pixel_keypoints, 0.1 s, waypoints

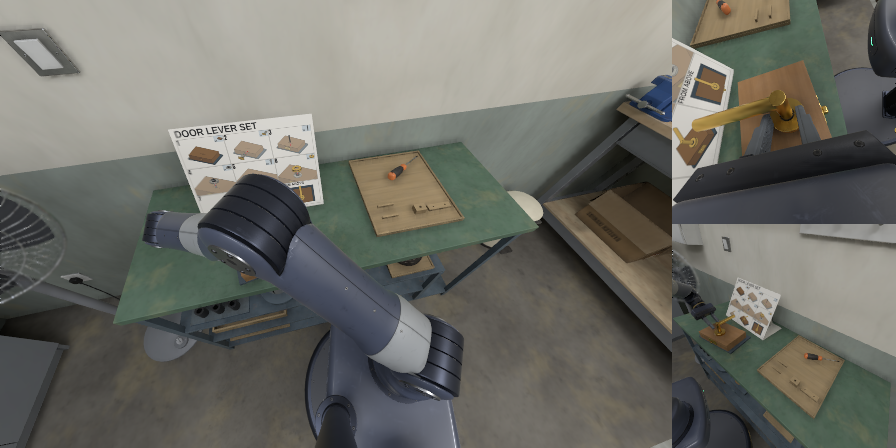R -202 43 628, 68 14 72, 39 76 -52, 34. Camera 1442, 0 -57 -82

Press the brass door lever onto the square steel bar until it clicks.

R371513461415500484422542450
